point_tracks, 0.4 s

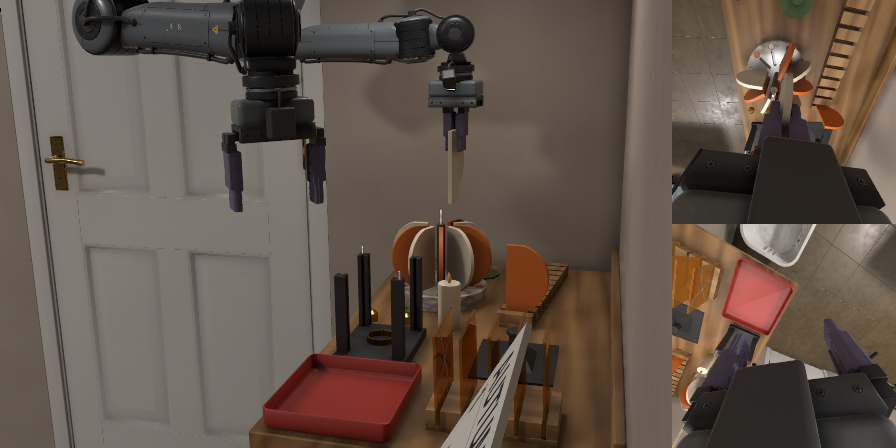R -75 -34 990, 3 97 23, -94 11 -33, 94. L 232 -154 1521, 3 97 23, 89 8 -45, 12. Base. Camera 1310, -3 -97 -23
0: (271.0, 99.9, 0.963)
1: (318.6, 191.7, 1.009)
2: (231.4, 200.4, 0.971)
10: (454.9, 80.7, 1.494)
11: (462.6, 143.8, 1.514)
12: (447.0, 143.3, 1.528)
base: (0.000, 0.000, 0.000)

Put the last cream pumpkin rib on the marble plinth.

0: (270.8, 99.9, 0.963)
1: (318.4, 191.7, 1.009)
2: (231.3, 200.4, 0.971)
10: (439.5, 107.1, 1.539)
11: (444.9, 167.6, 1.565)
12: (434.8, 167.8, 1.568)
